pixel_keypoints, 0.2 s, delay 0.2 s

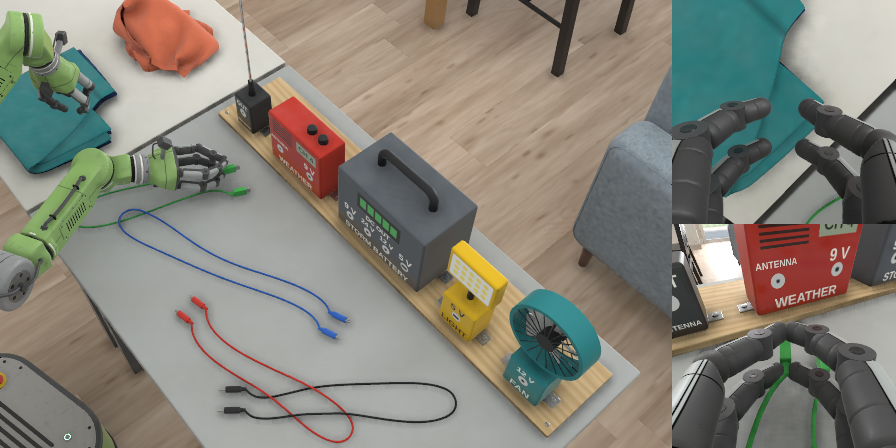R -248 -123 1633, 92 -6 37, 28 79 -55, 0, tips 18 -3 146, 18 6 147, -18 9 146, -18 -6 146. L -562 -264 1654, 4 34 94, 99 14 -10, 20, tips 18 18 147, 18 -18 146, -18 -18 146, -18 18 146. Base. Camera 1331, 0 -57 -82

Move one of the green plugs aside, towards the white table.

R297415489349391498353400499t500523486i500466477m500467480r500531481 L217272500t500500499i500500500m500500500r500500500 B500500500
